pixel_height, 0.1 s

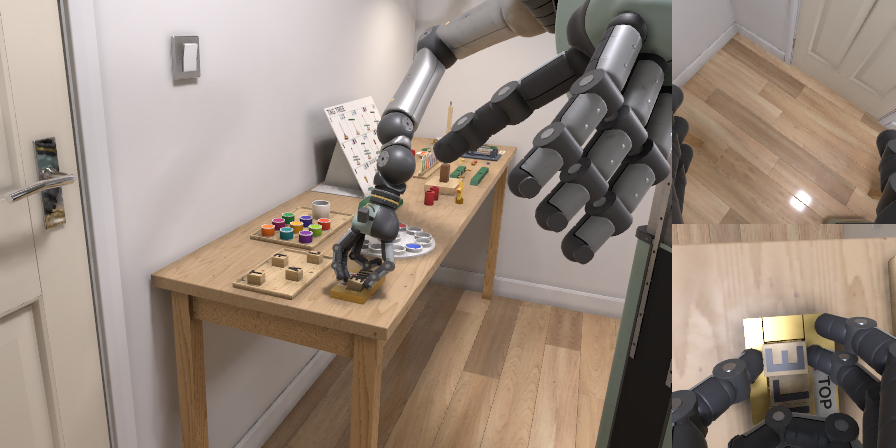R 57 465 1045, -29 90 -32, -90 -15 40, 26, tips 0 -22 144, 23 29 146, 0 22 147, -23 -22 97. L 98 76 335, -71 70 -12, -16 1 99, 126, tips 0 76 145, 23 -74 147, 0 -74 147, -23 -74 147. Base. Camera 504, 1 32 95, 100 -3 0

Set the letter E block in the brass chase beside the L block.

R357277037495501494485t500505499i500500500m500493498r500500500 L499166428500500500500 B500500500
